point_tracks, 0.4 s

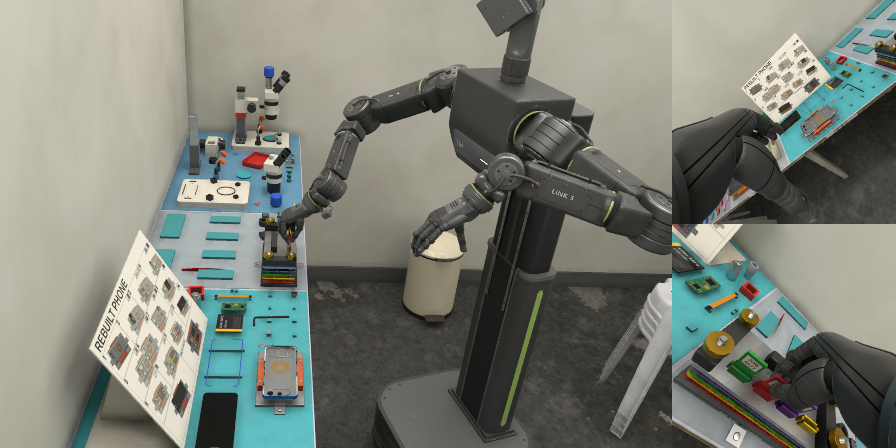R -132 42 1779, -13 85 51, -99 -9 -11, 0, tips 13 33 104, 20 45 105, 7 45 105, -8 36 47, -18 35 43. L 208 47 1244, -7 87 49, 99 2 12, 81, tips 13 10 103, 18 -89 104, 3 -90 105, -11 -90 102, -24 -88 86. Base. Camera 1016, 7 -87 -48
0: (292.9, 201.6, 1.718)
1: (292.5, 238.0, 1.780)
2: (285.6, 237.4, 1.778)
3: (0.013, 0.033, 0.104)
4: (0.020, 0.045, 0.105)
5: (0.007, 0.045, 0.105)
6: (-0.008, 0.036, 0.047)
7: (-0.018, 0.035, 0.043)
10: (448.2, 193.1, 1.186)
11: (462.8, 246.8, 1.250)
12: (414.1, 246.1, 1.238)
13: (0.013, 0.010, 0.103)
14: (0.018, -0.089, 0.104)
15: (0.003, -0.090, 0.105)
16: (-0.011, -0.090, 0.102)
17: (-0.024, -0.088, 0.086)
base: (0.000, 0.000, 0.000)

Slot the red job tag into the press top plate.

0: (293.0, 201.5, 1.718)
1: (293.6, 238.0, 1.781)
2: (284.5, 237.3, 1.778)
3: (0.013, 0.029, 0.104)
4: (0.020, 0.049, 0.105)
5: (0.007, 0.049, 0.106)
10: (448.3, 193.1, 1.186)
11: (462.9, 246.8, 1.250)
12: (414.2, 246.1, 1.238)
